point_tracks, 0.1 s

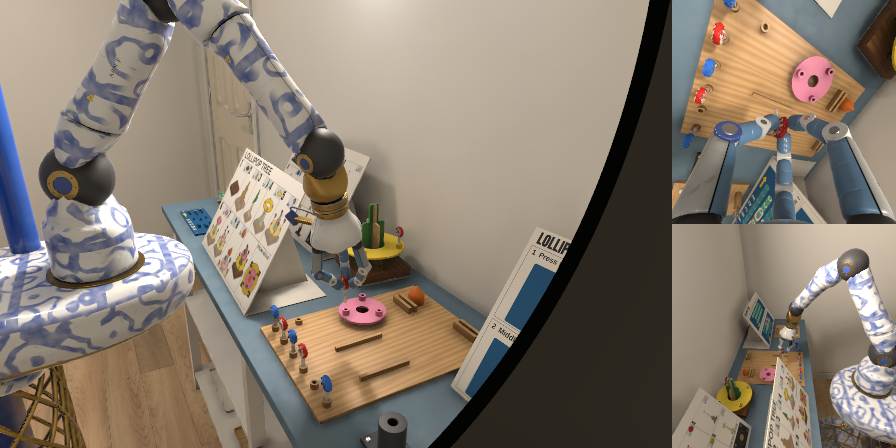R 17 99 833, 16 81 56, 87 -38 30, 13, tips 0 -15 146, 12 6 146, -13 7 146. Base. Camera 1345, 0 -93 -37
0: (333.3, 223.8, 0.766)
1: (336.4, 281.9, 0.828)
2: (352.2, 274.2, 0.838)
3: (0.000, -0.015, 0.146)
4: (0.012, 0.006, 0.146)
5: (-0.013, 0.007, 0.146)
base: (0.000, 0.000, 0.000)

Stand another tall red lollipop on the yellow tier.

0: (347.9, 202.6, 0.816)
1: (352.3, 257.7, 0.880)
2: (361.3, 253.6, 0.886)
3: (0.000, -0.013, 0.145)
4: (0.008, 0.004, 0.144)
5: (-0.010, 0.005, 0.144)
